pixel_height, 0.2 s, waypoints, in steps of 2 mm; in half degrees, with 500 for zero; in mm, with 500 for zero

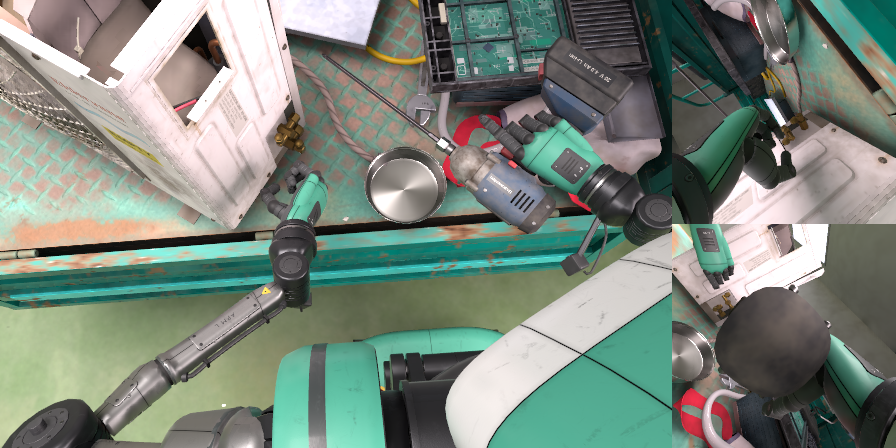R 227 754 350, -28 69 67, -75 -59 30, 67, tips 16 -8 123, 15 105 123, 6 43 75, -9 36 73, -20 34 71. L -132 829 326, -61 35 70, -79 -22 -57, 10, tips 17 -29 106, 18 -65 107, 6 -43 74, -10 -40 66, -22 -39 60. Camera 1632, -5 96 28, 100 5 0

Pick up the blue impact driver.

R508144432506489493502t500500500m499505491r499505484l499504478 L282161414517492499500t500500500i499500501m500500500r500500500l501500500
